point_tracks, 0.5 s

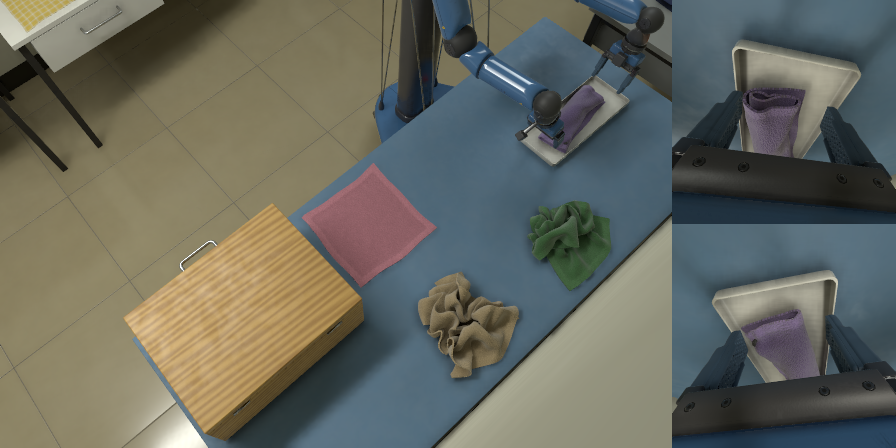R 654 -281 1784, 31 22 92, -64 -67 37, 88. L 886 -466 1855, -17 60 78, 64 67 -37, 88. Base. Camera 2425, -7 -43 -90
0: (545.3, 118.1, 1.673)
1: (557.9, 143.7, 1.764)
2: (530.7, 122.6, 1.805)
10: (628.8, 48.7, 1.761)
11: (621.5, 89.4, 1.834)
12: (594.1, 70.2, 1.875)
base: (0.000, 0.000, 0.000)

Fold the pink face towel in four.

0: (540.3, 121.2, 1.662)
1: (555.7, 143.9, 1.753)
2: (528.4, 122.5, 1.792)
10: (634.0, 43.0, 1.761)
11: (624.8, 84.9, 1.828)
12: (597.2, 65.7, 1.869)
